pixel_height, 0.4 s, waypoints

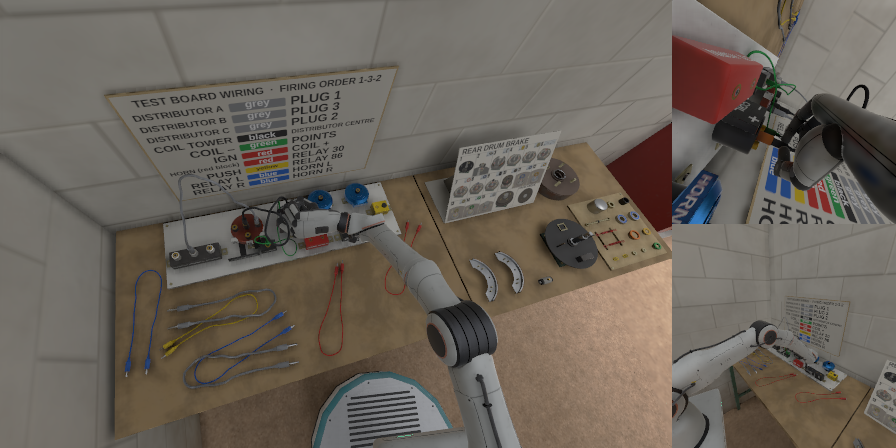R -67 858 483, -65 18 74, -76 -7 -65, 0, tips 23 53 154, 26 80 157, 9 64 89, -14 61 79, -31 59 73. Base. Camera 989, 10 89 44, 99 -11 0

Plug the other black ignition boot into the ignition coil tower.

R285204119500500499500t504520490i504480488m500500500r500500499l501499501 B500500500
